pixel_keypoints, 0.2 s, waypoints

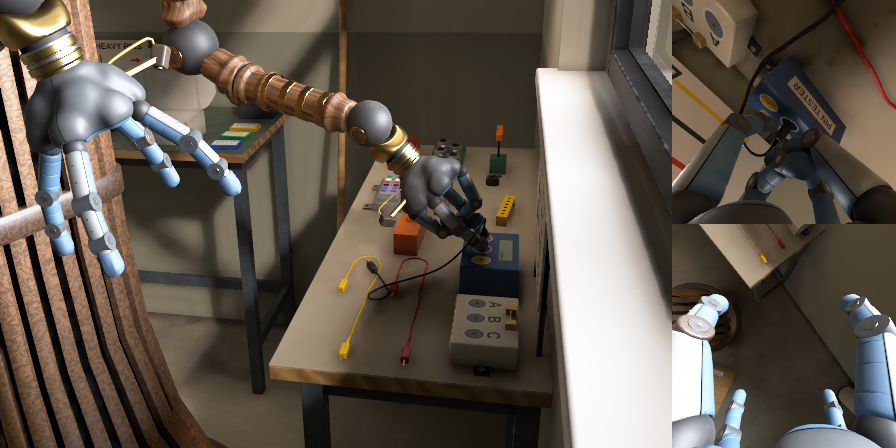R -221 -12 858, 38 84 40, -7 45 -89, 195, tips 0 -110 179, 109 0 179, 0 109 179, -109 0 179. L 257 22 1346, 71 70 8, -68 63 38, 0, tips 0 -21 143, 23 -1 179, 0 23 109, -23 0 178. Camera 1507, -4 -91 -40

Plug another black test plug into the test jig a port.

R255344500m500500500r500500500 L587438500t500486479i501500500m500502504r500500500
